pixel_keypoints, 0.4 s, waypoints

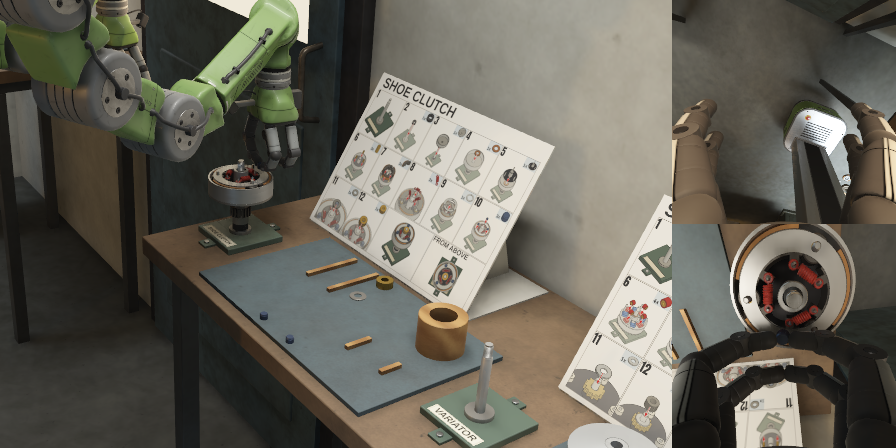R -113 -98 1665, -5 90 42, -50 -39 77, 8, tips 19 -13 131, 18 11 130, -18 7 130, -18 -7 130. L -434 -267 1885, -6 90 43, 82 29 -50, 126, tips 18 74 147, 18 -74 147, -18 -74 147, -18 74 147. Base. Camera 762, 5 -90 -43

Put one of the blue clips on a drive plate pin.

R428307515429408517424401512t500502499i500496498m500498499r500501499 L278207500 B500500500
